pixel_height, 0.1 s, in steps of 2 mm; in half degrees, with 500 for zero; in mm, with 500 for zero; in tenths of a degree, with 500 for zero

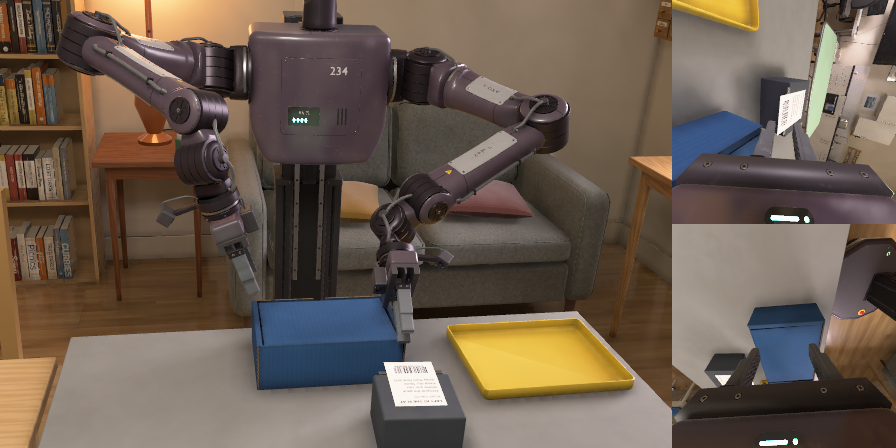R -117 541 1074, 35 94 3, -16 3 99, 70. L 138 604 1025, 7 52 -85, 5 -86 -51, 25. Base. Camera 1493, 2 38 92, 100 -4 0

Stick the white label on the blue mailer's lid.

R249275476500500500500 L404329445500500500500 B500500500
